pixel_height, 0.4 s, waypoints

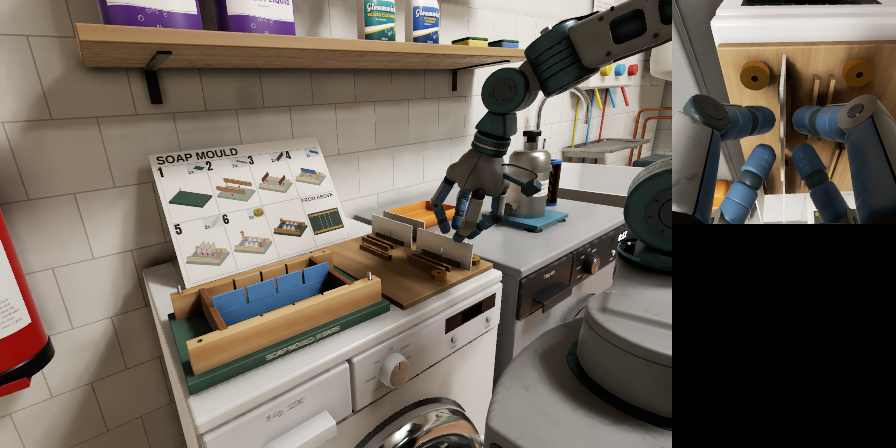R 227 235 659, -20 95 23, -95 -25 18, 27, tips 0 -23 157, 23 0 157, 0 23 158, -23 0 157. Base. Camera 327, -2 30 95, 100 7 0

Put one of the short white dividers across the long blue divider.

R457240064497500504499i501500500m500500500r500500500 B500500500
